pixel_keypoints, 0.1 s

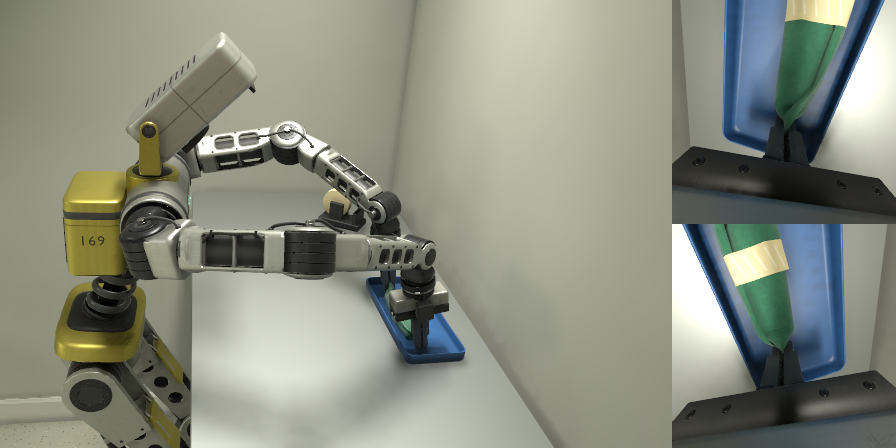R 175 241 1399, 9 89 44, 97 -18 16, 3. L 125 149 1593, 9 89 45, -97 18 -16, 4. Base. Camera 795, 9 -91 -41

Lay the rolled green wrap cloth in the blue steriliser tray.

R581598499574673498592667501 L549525499543594499560589500 B500500500
